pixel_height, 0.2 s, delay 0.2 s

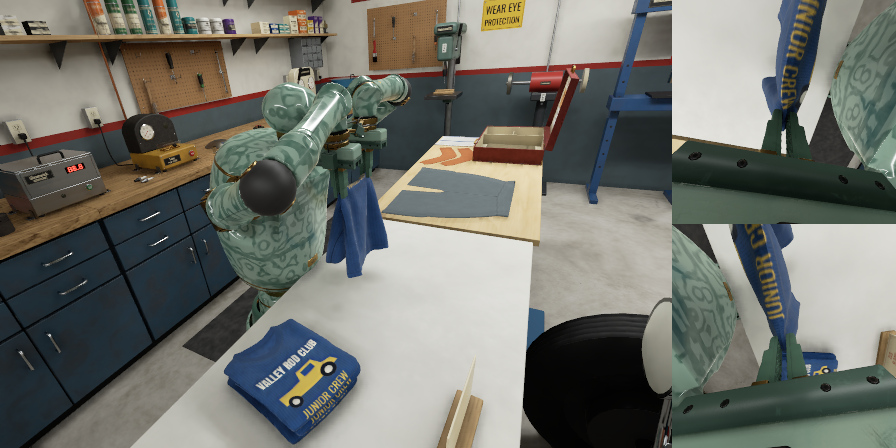R -15 312 787, 2 100 4, 88 0 -48, 8. L 59 314 931, -3 100 -6, -88 0 48, 8. Base. Camera 631, -4 45 89, 100 8 0

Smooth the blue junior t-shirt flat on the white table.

R339191321500500500501 L364171318500500500501 B492481492
